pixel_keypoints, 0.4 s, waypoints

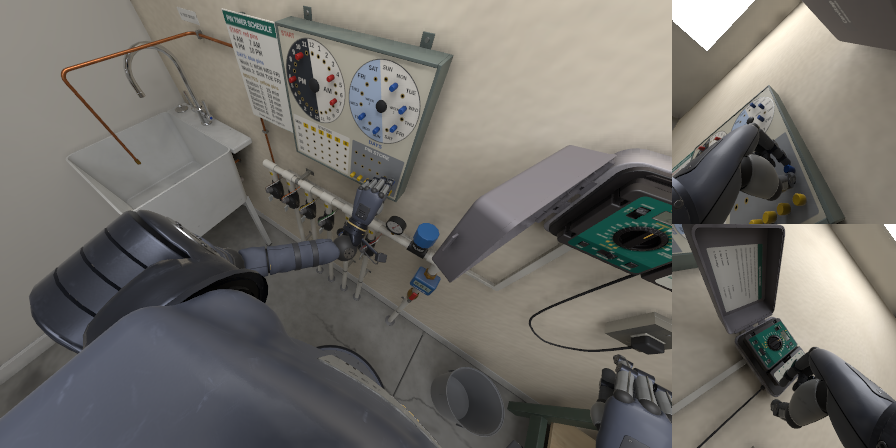R 447 233 363, 65 -38 66, -5 -89 -46, 11, tips 15 28 125, 16 64 125, 6 44 75, -10 40 66, -21 39 60. L 152 -112 641, 60 -66 46, 0 57 82, 2, tips 15 -33 125, 16 -57 126, 7 -43 74, -10 -40 66, -22 -40 60. Base. Head 36 55. Camera 1516, 0 -57 -82

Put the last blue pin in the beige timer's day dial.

R791827501772722498780707504t500501499i500500500m500499500r500500500l500500500 L528484493550445488551441499t502488496i502511495m500500496r500500496l502500496 B500500499
